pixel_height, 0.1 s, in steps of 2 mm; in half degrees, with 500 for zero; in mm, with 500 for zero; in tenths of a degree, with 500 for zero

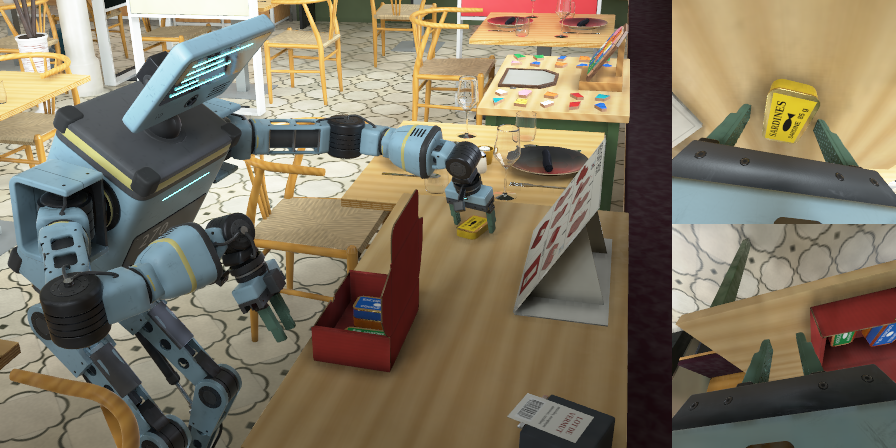R -128 810 1307, 42 89 -14, 32 0 95, 34. L 323 889 1916, 20 94 28, -81 0 59, 88. Base. Camera 1692, -2 42 91, 100 4 0

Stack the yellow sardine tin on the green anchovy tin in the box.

R283328441 L473224401500500500500 B500500500
